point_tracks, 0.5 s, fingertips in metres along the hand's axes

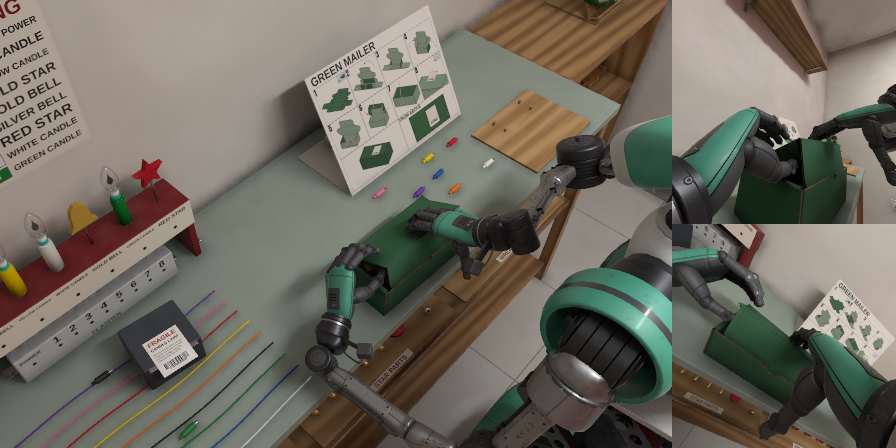R 202 58 1302, -15 52 84, -73 -63 26, 96, tips 14 -27 114, 21 121 114, 4 122 116, -13 122 112, -28 118 92. L 80 76 1270, 68 -42 60, 35 91 24, 33, tips 15 -23 125, 21 -71 125, 5 -71 125, -13 -72 122, -28 -74 109. Base. Camera 1142, 0 -64 -76
0: (454.1, 220.4, 1.201)
1: (458.3, 270.8, 1.286)
2: (413.9, 233.5, 1.317)
3 thumb: (0.014, -0.027, 0.114)
4 index: (0.021, 0.121, 0.114)
5 middle: (0.004, 0.122, 0.116)
6 ring: (-0.013, 0.122, 0.112)
7 little: (-0.028, 0.118, 0.092)
10: (334.1, 291.6, 1.197)
11: (380.4, 274.1, 1.276)
12: (371.3, 249.8, 1.263)
13 thumb: (0.015, -0.023, 0.125)
14 index: (0.021, -0.071, 0.125)
15 middle: (0.005, -0.071, 0.125)
16 ring: (-0.013, -0.072, 0.122)
17 little: (-0.028, -0.074, 0.109)
base: (0.000, 0.000, 0.000)

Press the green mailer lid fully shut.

0: (453.7, 220.6, 1.202)
1: (458.2, 271.1, 1.287)
2: (413.7, 234.0, 1.318)
3 thumb: (0.015, -0.027, 0.114)
4 index: (0.022, 0.118, 0.116)
5 middle: (0.004, 0.119, 0.118)
10: (328.7, 295.4, 1.190)
11: (375.5, 277.3, 1.269)
12: (366.5, 253.4, 1.256)
13 thumb: (0.015, -0.025, 0.124)
15 middle: (0.004, -0.072, 0.125)
16 ring: (-0.013, -0.072, 0.121)
